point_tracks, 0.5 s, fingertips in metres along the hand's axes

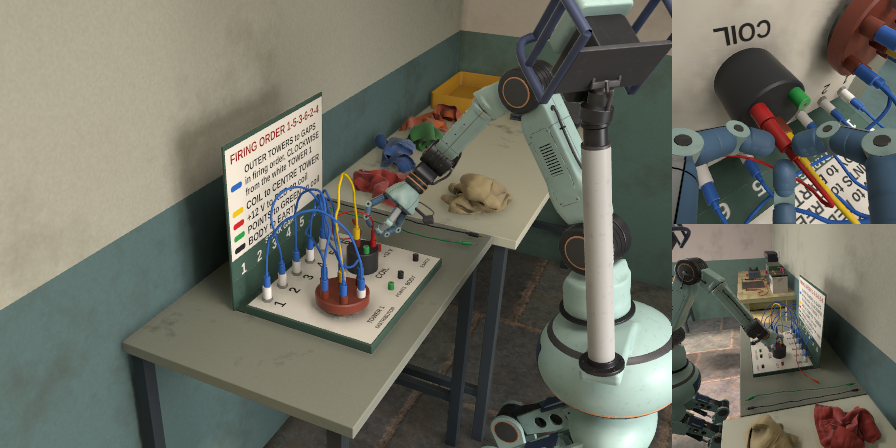R 98 18 1942, -66 75 8, -59 -46 -67, 17, tips 0 -17 132, 13 8 133, -14 9 133. Base. Camera 1048, 0 -89 -47
0: (403.7, 195.2, 1.933)
1: (376.6, 233.0, 1.954)
2: (368.8, 226.6, 1.930)
3 thumb: (0.000, -0.017, 0.132)
4 index: (0.013, 0.008, 0.133)
5 middle: (-0.014, 0.009, 0.133)
base: (0.000, 0.000, 0.000)

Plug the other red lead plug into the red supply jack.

0: (410.1, 186.2, 1.933)
1: (383.5, 224.6, 1.955)
2: (374.9, 217.5, 1.928)
3 thumb: (0.000, -0.018, 0.133)
4 index: (0.016, 0.009, 0.133)
5 middle: (-0.016, 0.009, 0.133)
